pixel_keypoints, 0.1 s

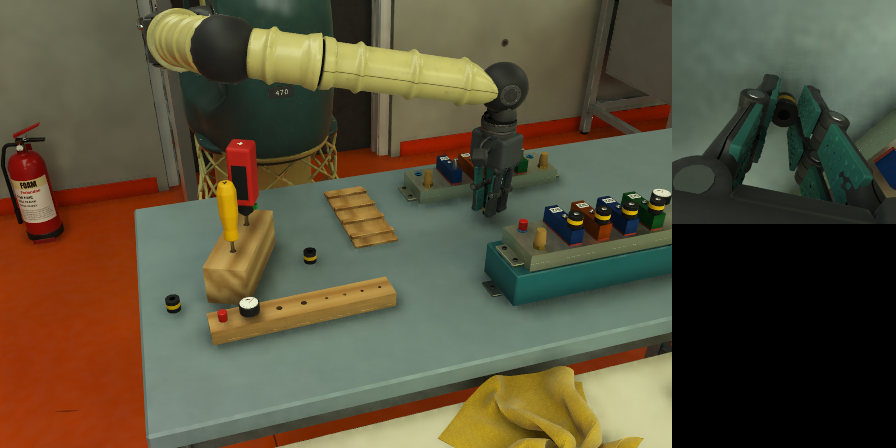R 296 -43 1281, 2 85 53, -60 -41 68, 19. Base. Camera 677, -2 -85 -52

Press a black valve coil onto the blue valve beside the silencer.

R658369496656456503646452490 B500500500
